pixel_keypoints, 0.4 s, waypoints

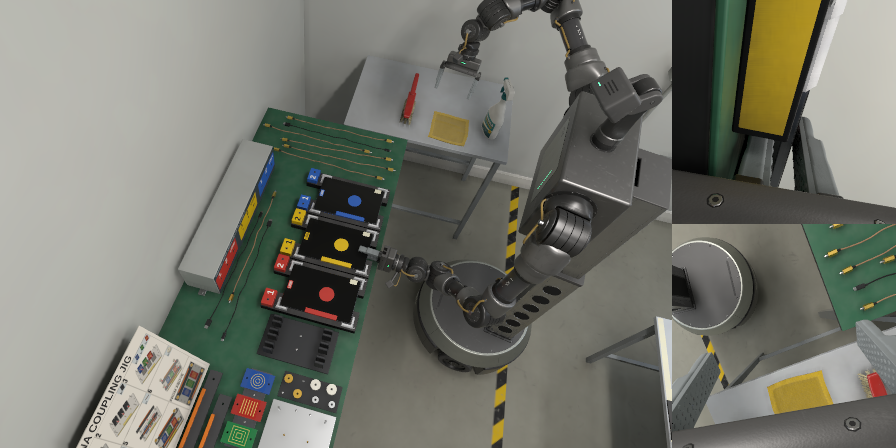R 420 -480 1604, -18 74 64, -91 -38 17, 110. L 94 98 1631, -94 -31 13, 5 -51 -86, 15. Base. Camera 1475, 5 -51 -86

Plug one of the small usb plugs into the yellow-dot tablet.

R628250500 L559555500528535497527544503 B499500500
